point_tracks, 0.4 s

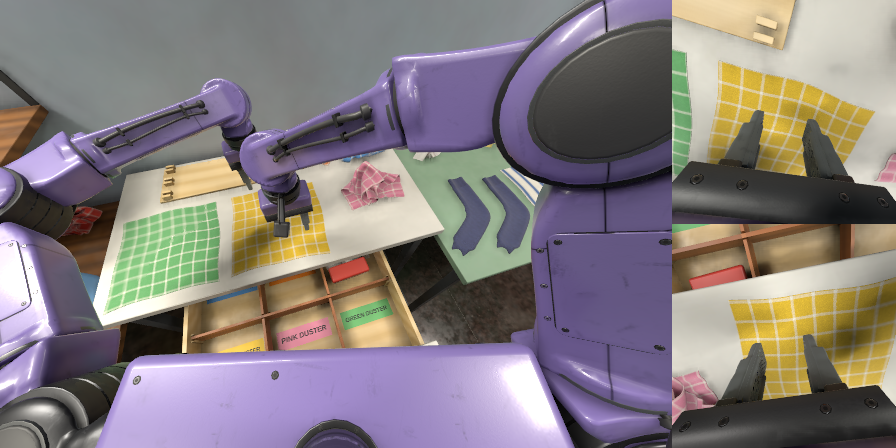R -99 5 528, 1 53 85, -96 25 -15, 44. L -206 -117 603, 0 53 85, 93 -32 20, 46. Base. Camera 650, 0 -53 -85
0: (282.8, 192.4, 0.426)
1: (306.4, 221.7, 0.533)
2: (279.8, 228.6, 0.523)
10: (242.8, 142.1, 0.502)
11: (270.5, 176.0, 0.610)
12: (246.1, 183.0, 0.597)
base: (0.000, 0.000, 0.000)

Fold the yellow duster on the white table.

0: (280.2, 194.1, 0.424)
1: (304.2, 223.4, 0.531)
2: (277.3, 230.1, 0.521)
10: (243.8, 141.5, 0.504)
11: (271.3, 175.5, 0.612)
12: (247.0, 181.8, 0.600)
